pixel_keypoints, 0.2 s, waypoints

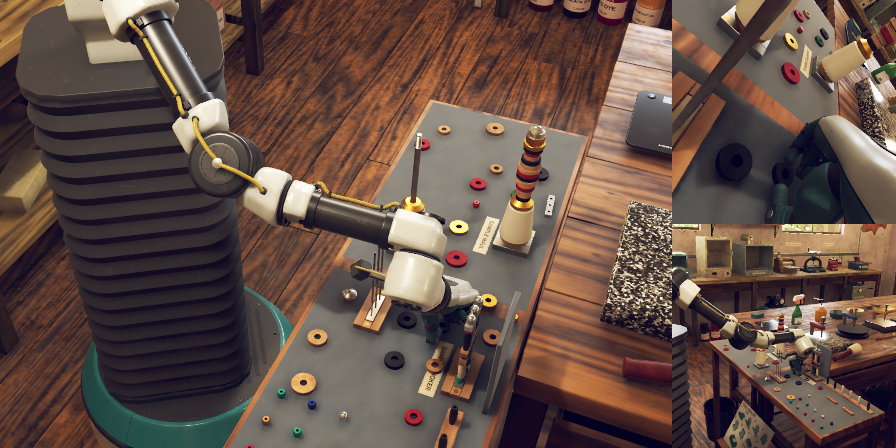R 177 173 1353, 14 79 60, 53 -57 63, 12, tips 17 28 106, 18 65 107, 7 44 74, -10 40 65, -21 39 59. Base. Camera 1895, 1 -74 -67

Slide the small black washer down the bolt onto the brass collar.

R603563492605655493611639491t500503498i500497498m500500497r500500497l501500497 B500500500
